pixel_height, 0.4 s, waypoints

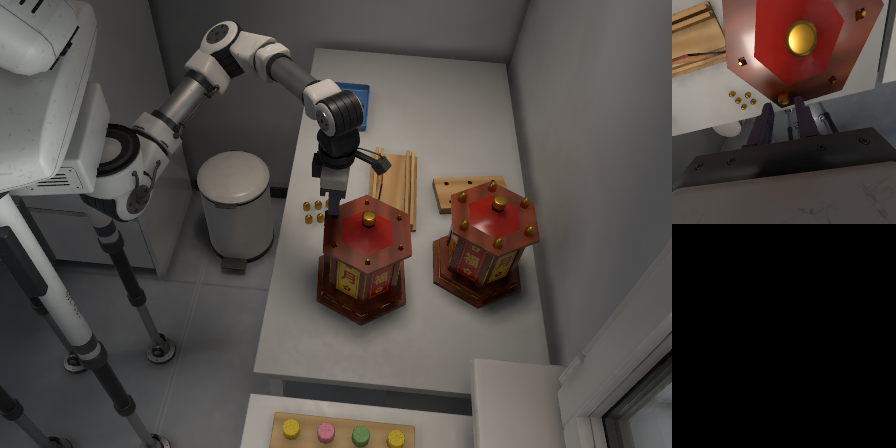R 28 876 761, 0 100 0, -13 0 -99, 30. Base. Camera 1102, 3 78 63, 100 -3 0

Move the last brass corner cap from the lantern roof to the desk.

R334211193
